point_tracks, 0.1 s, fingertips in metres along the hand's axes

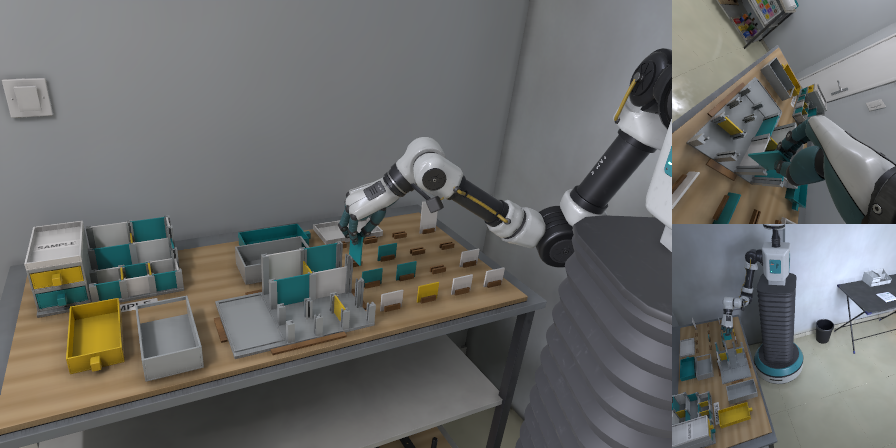R 46 27 1083, -20 69 70, -93 10 -36, 0, tips 14 39 124, 23 53 125, 6 54 124, -10 43 56, -22 42 50. Base. Camera 692, 3 -89 -44
0: (370.0, 194.8, 1.000)
1: (360.5, 235.0, 1.087)
2: (352.0, 236.0, 1.080)
3 thumb: (0.014, 0.039, 0.124)
4 index: (0.023, 0.053, 0.125)
5 middle: (0.006, 0.054, 0.124)
6 ring: (-0.010, 0.043, 0.056)
7 little: (-0.022, 0.042, 0.050)
base: (0.000, 0.000, 0.000)

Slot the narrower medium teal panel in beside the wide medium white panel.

0: (369.6, 197.6, 1.003)
1: (360.6, 237.7, 1.090)
2: (352.1, 238.7, 1.083)
3 thumb: (0.016, 0.052, 0.120)
4 index: (0.022, 0.045, 0.122)
5 middle: (0.006, 0.049, 0.122)
